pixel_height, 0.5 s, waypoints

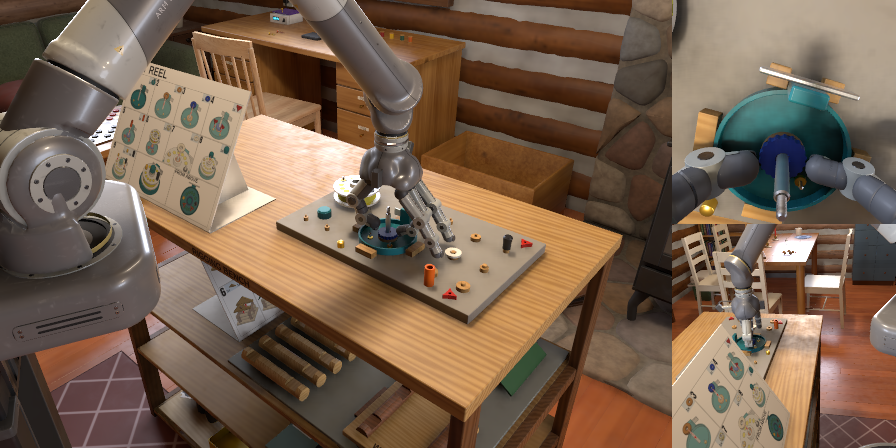R 88 587 952, 0 100 0, 87 0 -49, 35, tips 0 -31 158, 30 111 167, 0 27 160, -30 111 168. Base. Camera 629, -1 51 86, 100 2 0

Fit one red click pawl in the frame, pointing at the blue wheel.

R388229042500500500510t500496500i500513490m500506500r500514490 B500500500
